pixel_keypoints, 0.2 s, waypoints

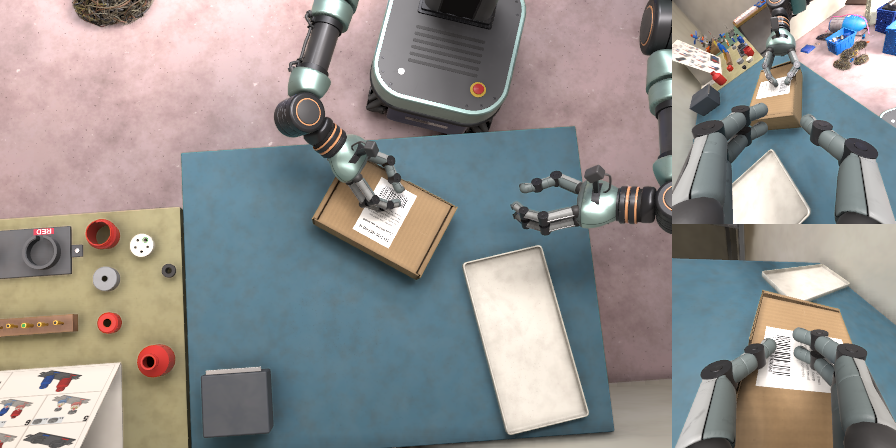R 107 -55 1235, 73 56 39, -40 81 -42, 18, tips 0 -17 145, 12 17 146, -12 18 146. L 321 -41 1128, -87 -7 48, 37 -75 56, 36, tips 0 27 145, 12 -26 147, -12 -26 147. Base. Camera 2161, 0 -15 -99

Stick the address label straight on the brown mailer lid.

R510396496560440498551468496t500498501i500500500m500500500 L760470501690445502682484500t500500500i500500500m500500500 B500500500
